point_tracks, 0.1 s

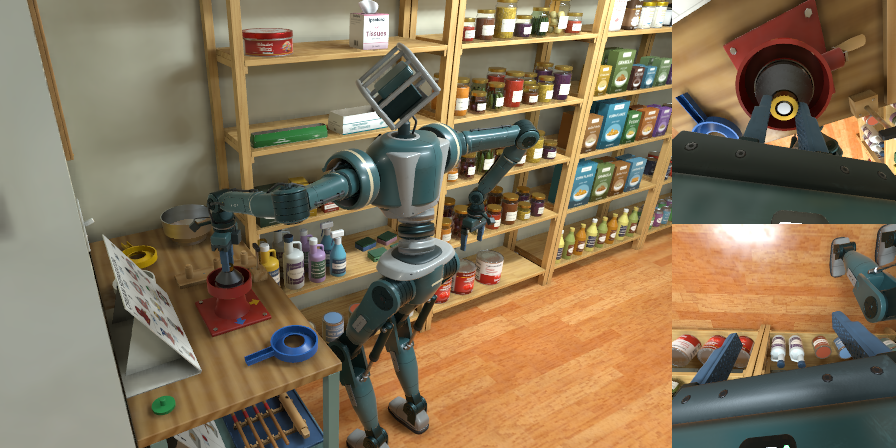R 555 77 2080, 0 90 44, -72 30 -62, 110. L -327 121 1533, 0 90 44, 12 -44 89, 30. Base. Camera 1751, 0 -89 -45
0: (474.2, 215.3, 2.027)
1: (479.2, 236.7, 2.120)
2: (461.5, 247.0, 2.039)
10: (223.1, 227.7, 1.480)
11: (229.4, 259.0, 1.555)
12: (224.2, 267.5, 1.510)
base: (0.000, 0.000, 0.000)

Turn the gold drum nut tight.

0: (474.1, 215.2, 2.027)
1: (479.1, 236.6, 2.120)
2: (461.5, 246.9, 2.039)
10: (223.2, 227.7, 1.480)
11: (231.2, 260.4, 1.548)
12: (222.5, 265.9, 1.518)
